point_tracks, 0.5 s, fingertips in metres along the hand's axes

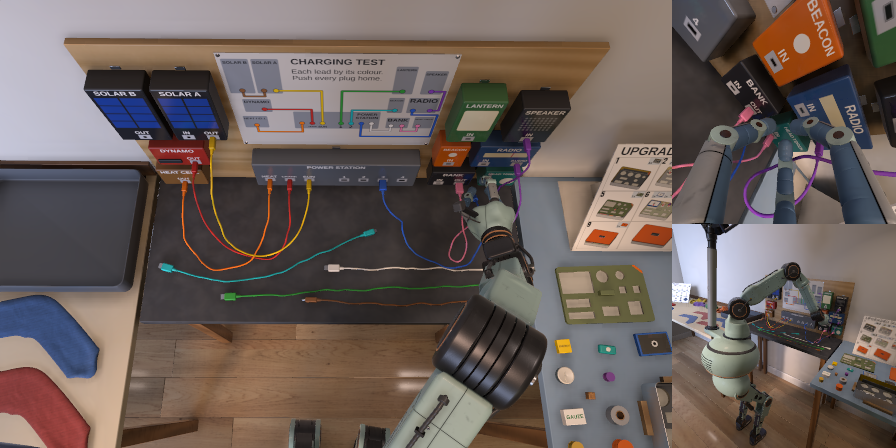R 324 -78 1048, 4 -68 73, 88 -33 -35, 20, tips 0 -19 147, 15 8 146, -15 11 147. Base. Camera 1877, 1 -35 -94
0: (491.9, 225.1, 0.961)
1: (471.9, 191.3, 1.056)
2: (489.8, 184.9, 1.041)
3 thumb: (0.000, -0.019, 0.147)
4 index: (0.015, 0.008, 0.146)
5 middle: (-0.015, 0.011, 0.147)
base: (0.000, 0.000, 0.000)

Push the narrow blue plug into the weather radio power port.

0: (487.8, 251.4, 0.979)
1: (466.2, 221.9, 1.083)
2: (484.8, 214.9, 1.070)
4 index: (0.017, 0.010, 0.147)
5 middle: (-0.017, 0.010, 0.146)
